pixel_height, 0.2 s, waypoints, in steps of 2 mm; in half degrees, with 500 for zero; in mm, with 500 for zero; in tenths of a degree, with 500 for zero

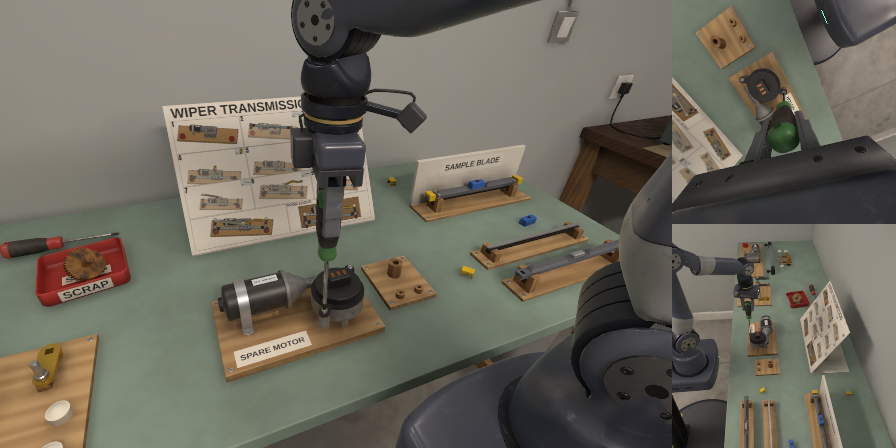R 0 260 396, -2 100 0, 20 0 -98, 33. Base. Camera 1359, 2 56 83, 100 -4 0

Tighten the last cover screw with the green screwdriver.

R328218549500559500491 B500500500
